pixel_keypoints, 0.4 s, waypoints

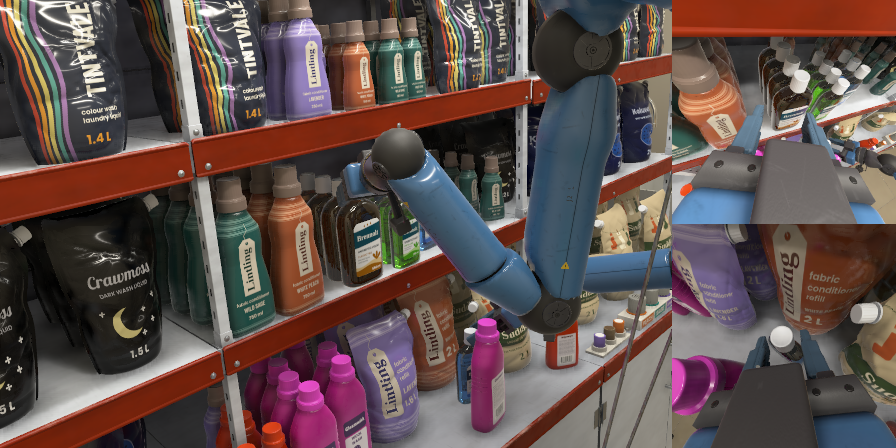R 313 248 1364, -67 60 43, 32 -29 90, 46. L 41 -52 1070, -20 20 96, 96 -15 24, 56. Base. Camera 810, -8 -96 -28

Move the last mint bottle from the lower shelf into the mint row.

R678620501635668511637657491 L541426500 B500500500
